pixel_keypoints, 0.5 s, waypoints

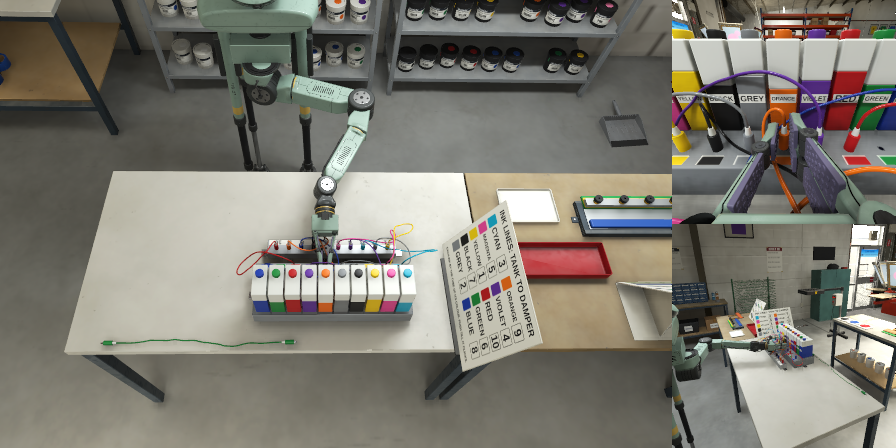R -34 117 1484, 1 94 -34, -100 0 -3, 12. Base. Camera 1434, 3 -51 -86

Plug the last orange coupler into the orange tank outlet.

R488503505491559508485559508 B500500500
